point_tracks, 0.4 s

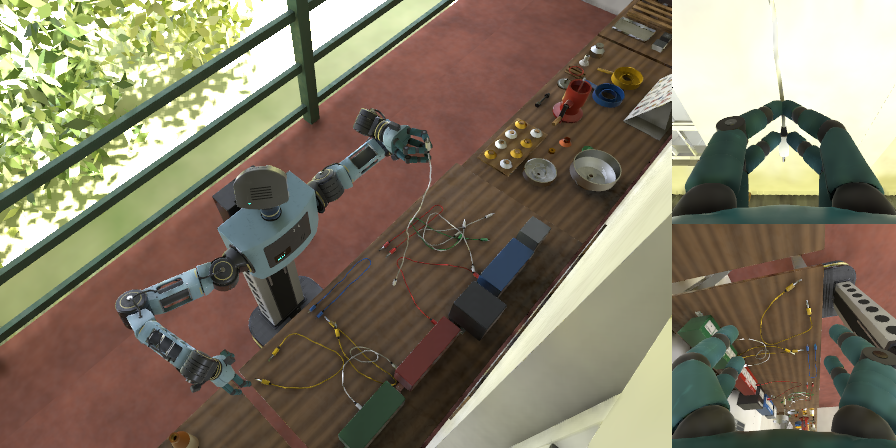R -310 457 1451, 26 37 89, -58 -68 45, 89, tips 19 -53 131, 19 52 131, -19 52 131, -19 -52 131. L 246 -196 1302, 70 48 -53, 70 -62 35, 0, tips 19 3 132, 19 -7 132, -19 -10 131, -19 10 131. Base. Camera 2594, -5 -53 -85
0: (214.8, 368.8, 1.344)
1: (242.6, 387.3, 1.426)
2: (225.3, 358.2, 1.475)
3: (0.019, -0.053, 0.131)
4: (0.019, 0.052, 0.131)
5: (-0.019, 0.052, 0.131)
6: (-0.019, -0.052, 0.131)
10: (391.2, 134.6, 1.365)
11: (426.9, 149.4, 1.305)
12: (422.3, 153.5, 1.298)
13: (0.019, 0.003, 0.132)
14: (0.019, -0.007, 0.132)
15: (-0.019, -0.010, 0.131)
16: (-0.019, 0.010, 0.131)
base: (0.000, 0.000, 0.000)

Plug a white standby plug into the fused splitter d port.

0: (214.8, 368.8, 1.344)
1: (242.6, 387.4, 1.426)
2: (225.2, 358.2, 1.475)
4: (0.019, 0.053, 0.131)
10: (390.4, 135.6, 1.365)
11: (426.0, 150.3, 1.306)
12: (421.4, 154.5, 1.299)
13: (0.019, -0.017, 0.119)
14: (0.019, 0.023, 0.113)
15: (-0.019, 0.016, 0.116)
16: (-0.019, -0.016, 0.116)
